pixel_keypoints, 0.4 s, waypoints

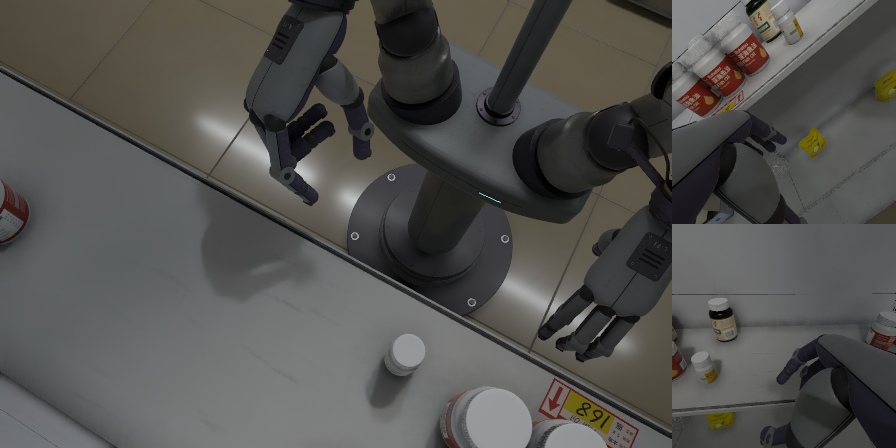R -5 -55 573, 34 67 67, -79 59 -19, 29, tips 17 16 137, 26 86 138, 6 36 98, -11 31 87. L 287 80 691, -1 34 94, 54 -79 29, 106, tips 17 12 136, 28 -115 137, 6 -116 138, -18 -116 134. Camera 1860, 1 -34 -94

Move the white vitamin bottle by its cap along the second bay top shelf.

R507454473591606397537648411t500496500i501504501m500500501r500500502 L789559500762536500718667500
